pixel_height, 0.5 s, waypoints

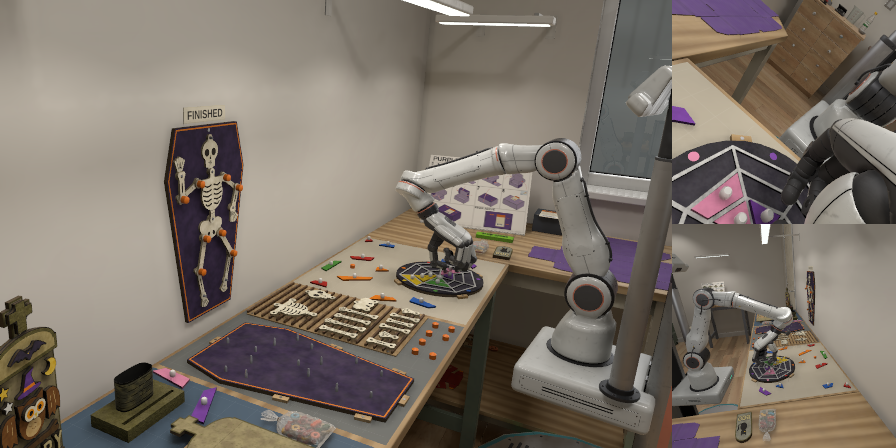R 380 608 1626, 0 100 1, 95 0 -31, 7, tips 25 46 154, 25 88 157, 8 61 105, -14 57 94, -30 56 84. Base. Camera 641, 1 28 96, 100 -5 0

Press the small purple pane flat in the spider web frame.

R449276013500500500496t500504499i500496498m500500499r499500498l500500499 B500500500
